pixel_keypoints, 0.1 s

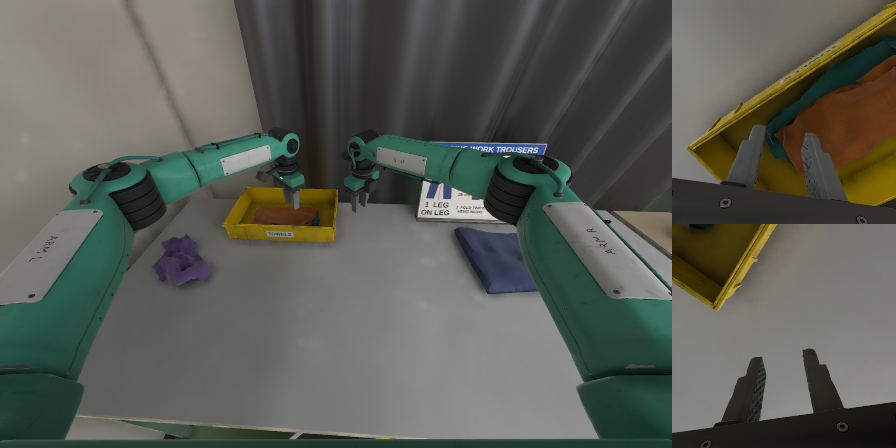R 79 -61 761, 0 74 67, 72 -46 51, 34. L -149 -72 769, 0 74 67, -68 -49 54, 34. Base. Head 0 42. Camera 630, 0 -74 -67

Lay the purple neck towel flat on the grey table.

R525424502517477501527467501 L451420502451462502460472502 B488485500
